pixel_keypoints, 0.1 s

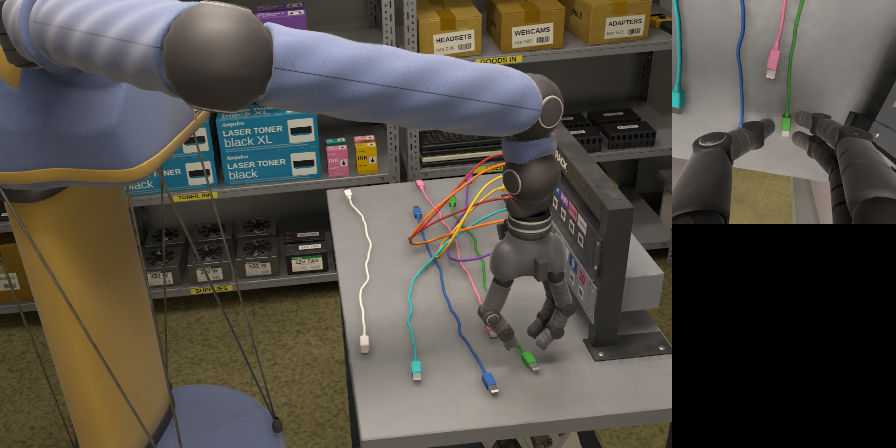R 286 166 1199, 8 89 46, 97 -17 16, 23, tips 0 -23 177, 15 22 178, -15 22 178. Base. Camera 802, -7 -87 -49

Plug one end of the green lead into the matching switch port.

R689563504675668504698661504t500500500i500500500m500501500 B500500500
